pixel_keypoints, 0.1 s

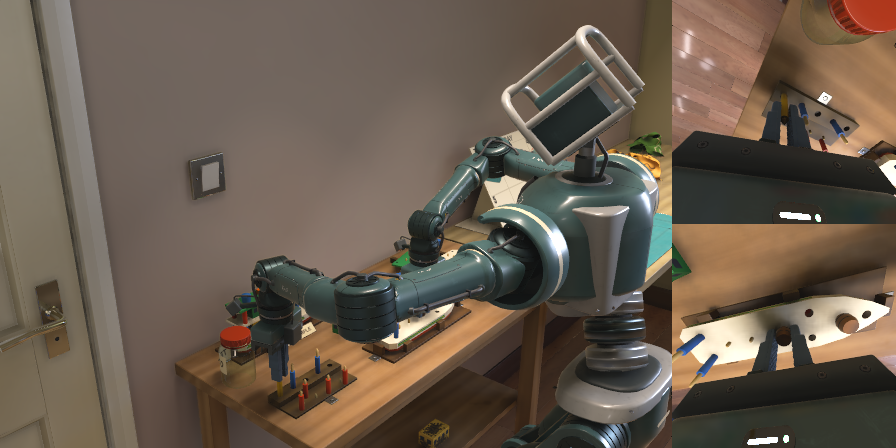R 198 197 1600, 1 93 37, 68 -27 68, 19. L -109 287 1338, 2 93 36, 46 -32 83, 10. Base. Camera 817, -2 -93 -36

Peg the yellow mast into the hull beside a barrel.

R586560502582632506587628498 L439638501445715498440724504 B500500500
